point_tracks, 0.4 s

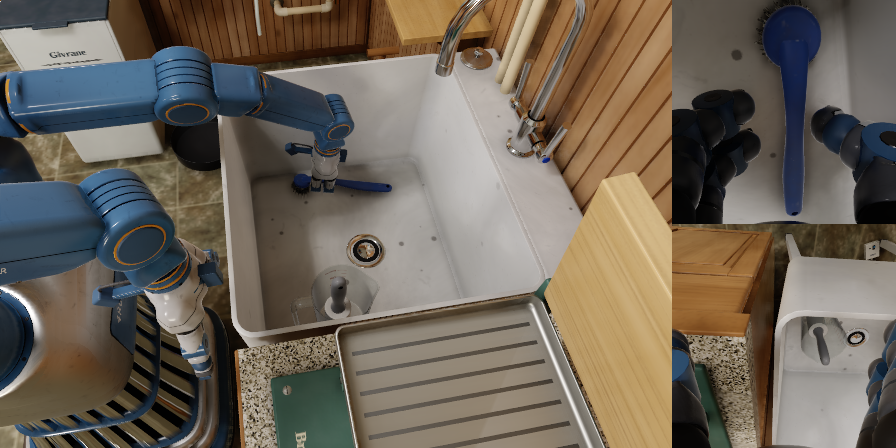R -172 109 632, 9 52 85, -17 -83 53, 115, tips 0 -72 116, 15 70 117, -15 70 117. L -34 -118 1178, -13 42 90, 1 -91 42, 32, tips 0 28 116, 15 -27 118, -15 -27 117. Camera 1009, 1 -53 -85
0: (163.3, 266.8, 0.530)
1: (200.9, 360.6, 0.597)
2: (197.6, 262.4, 0.668)
3: (0.000, -0.072, 0.116)
4: (0.015, 0.070, 0.117)
5: (-0.015, 0.070, 0.117)
10: (326.5, 144.6, 1.070)
11: (321.0, 163.6, 1.189)
12: (320.5, 182.6, 1.167)
13: (0.000, 0.028, 0.116)
14: (0.015, -0.027, 0.118)
15: (-0.015, -0.027, 0.117)

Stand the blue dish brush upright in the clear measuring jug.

0: (163.3, 266.8, 0.530)
1: (200.8, 360.6, 0.597)
2: (197.6, 262.4, 0.668)
10: (326.3, 144.9, 1.071)
11: (321.4, 163.8, 1.191)
12: (320.7, 182.8, 1.169)
